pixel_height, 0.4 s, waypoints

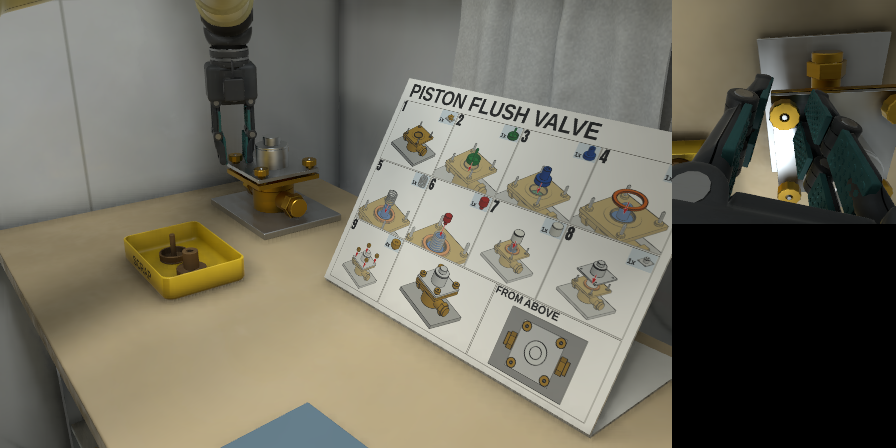R -175 326 1128, -1 100 0, 97 1 25, 30. Camera 437, 0 38 92, 100 0 0

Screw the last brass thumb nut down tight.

R234149110501404500500
